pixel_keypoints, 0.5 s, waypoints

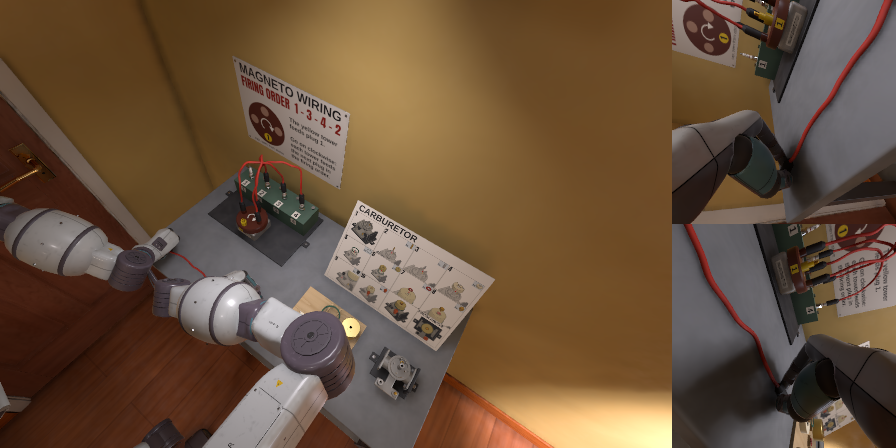R -256 243 942, 54 66 53, 46 -75 48, 0, tips 20 45 153, 23 77 157, 9 54 81. L -600 74 1025, -60 11 79, -48 74 -46, 0, tips 20 -46 153, 23 -77 156, 9 -54 82. Base. Camera 953, 8 -56 -83

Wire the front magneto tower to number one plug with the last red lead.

R397555459419591480423584478t502507498i502485496m500501499 L330484485328502492333496493t503486496i504521493m500500498 B500500500
